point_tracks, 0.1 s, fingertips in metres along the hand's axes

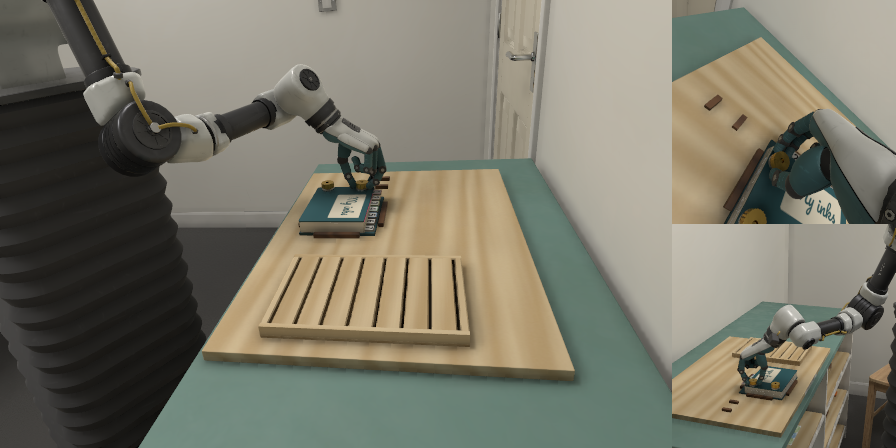R 54 -87 975, 9 90 43, 99 -4 -13, 18, tips 15 28 124, 23 61 125, 6 61 125, -10 40 64, -22 39 59. Base. Camera 404, -9 -90 -43
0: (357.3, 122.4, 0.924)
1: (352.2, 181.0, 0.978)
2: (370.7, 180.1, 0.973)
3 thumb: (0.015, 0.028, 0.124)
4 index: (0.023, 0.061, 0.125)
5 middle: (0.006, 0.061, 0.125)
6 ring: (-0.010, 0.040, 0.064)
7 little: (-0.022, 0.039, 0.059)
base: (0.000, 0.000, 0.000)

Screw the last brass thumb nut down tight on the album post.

0: (357.2, 122.4, 0.924)
1: (356.0, 180.7, 0.977)
2: (366.8, 180.4, 0.973)
3 thumb: (0.017, 0.051, 0.117)
4 index: (0.022, 0.050, 0.121)
5 middle: (0.006, 0.050, 0.120)
6 ring: (-0.010, 0.040, 0.061)
7 little: (-0.020, 0.040, 0.056)
